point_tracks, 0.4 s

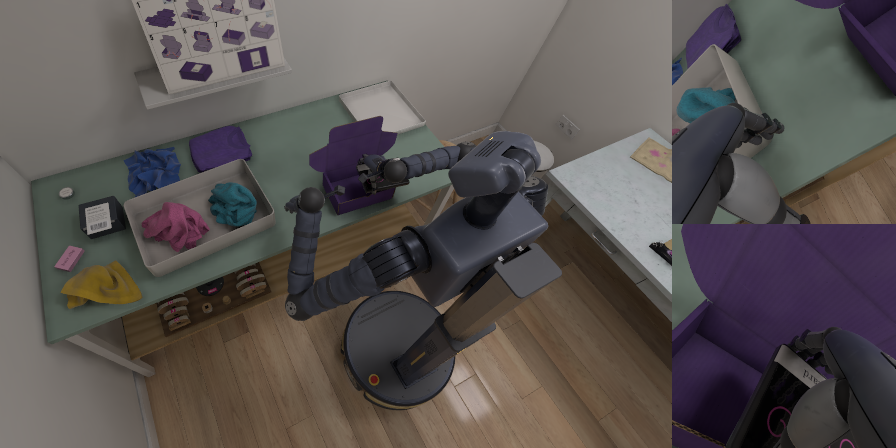R 116 -178 1371, -11 39 91, -35 -88 34, 96, tips 16 -23 117, 21 110 122, 4 107 125, -13 106 122, -28 102 103. L -101 -15 1235, 2 65 76, 47 66 -58, 96, tips 15 12 123, 21 -104 125, 4 -106 126, -13 -107 122, -28 -104 102. Base. Camera 2001, 6 -53 -85
0: (372.6, 157.6, 1.262)
1: (371.8, 188.5, 1.352)
2: (360.2, 162.7, 1.390)
3: (0.016, -0.023, 0.117)
4: (0.021, 0.110, 0.122)
5: (0.004, 0.107, 0.125)
6: (-0.013, 0.106, 0.122)
7: (-0.028, 0.102, 0.103)
10: (301.8, 193.2, 1.143)
11: (312.6, 230.2, 1.201)
12: (297.9, 207.6, 1.268)
13: (0.015, 0.012, 0.123)
14: (0.021, -0.104, 0.125)
15: (0.004, -0.106, 0.126)
16: (-0.013, -0.107, 0.122)
17: (-0.028, -0.104, 0.102)
base: (0.000, 0.000, 0.000)

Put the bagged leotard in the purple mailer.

0: (370.8, 156.6, 1.276)
1: (370.2, 187.3, 1.366)
2: (358.4, 161.9, 1.404)
3: (0.013, -0.016, 0.119)
4: (0.021, 0.100, 0.125)
5: (0.005, 0.098, 0.126)
6: (-0.013, 0.101, 0.123)
10: (301.9, 193.2, 1.143)
11: (312.6, 230.1, 1.201)
12: (298.0, 207.5, 1.268)
14: (0.021, -0.106, 0.125)
15: (0.004, -0.106, 0.125)
16: (-0.012, -0.107, 0.122)
17: (-0.028, -0.105, 0.102)
